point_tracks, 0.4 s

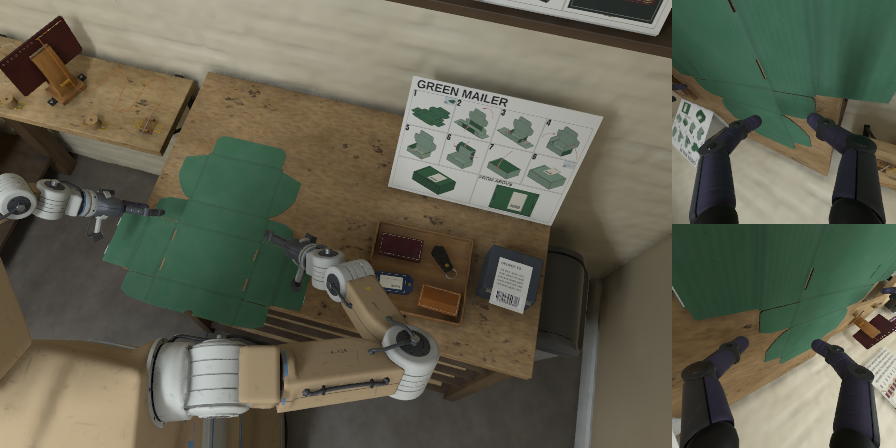R -117 34 1237, -43 -24 87, -83 -27 -49, 74, tips 0 -50 146, 0 41 147. L -451 -35 1280, 63 7 78, -75 -20 63, 53, tips 0 35 146, 0 -34 146. Base. Camera 2073, 0 -40 -92
0: (304.9, 251.8, 1.133)
1: (302.7, 242.1, 1.260)
2: (267.8, 232.1, 1.215)
3: (0.000, -0.050, 0.146)
4: (0.000, 0.041, 0.147)
10: (102.5, 203.8, 1.186)
11: (142.4, 205.8, 1.302)
12: (158.3, 211.3, 1.257)
13: (0.000, 0.035, 0.146)
14: (0.000, -0.034, 0.146)
base: (0.000, 0.000, 0.000)

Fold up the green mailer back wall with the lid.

0: (304.1, 251.2, 1.129)
1: (299.2, 242.9, 1.252)
2: (270.0, 237.3, 1.218)
3: (0.000, -0.036, 0.146)
4: (0.000, 0.036, 0.147)
10: (100.4, 201.8, 1.185)
11: (141.0, 204.6, 1.301)
12: (156.6, 210.3, 1.253)
13: (0.000, 0.036, 0.146)
14: (0.000, -0.035, 0.146)
